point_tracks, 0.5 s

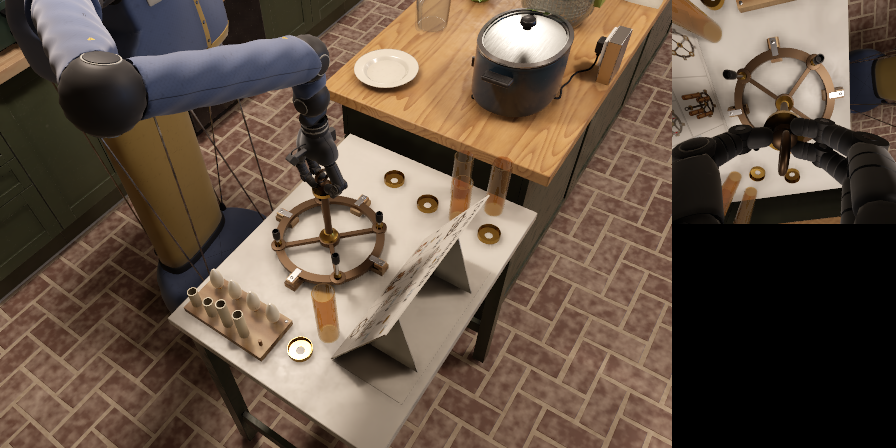R -32 -90 1426, 7 64 76, -65 -55 53, 19, tips 0 -24 158, 15 16 160, -15 20 160. Base. Camera 1255, -7 -64 -77
0: (316.9, 148.2, 1.335)
1: (326.9, 189.6, 1.416)
2: (316.5, 181.1, 1.436)
3: (0.000, -0.024, 0.158)
4: (0.015, 0.016, 0.160)
5: (-0.015, 0.020, 0.160)
base: (0.000, 0.000, 0.000)

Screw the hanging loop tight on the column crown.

0: (316.9, 147.7, 1.336)
1: (320.4, 188.4, 1.420)
2: (323.0, 181.0, 1.435)
3: (0.000, -0.016, 0.154)
4: (0.015, 0.011, 0.157)
5: (-0.015, 0.014, 0.157)
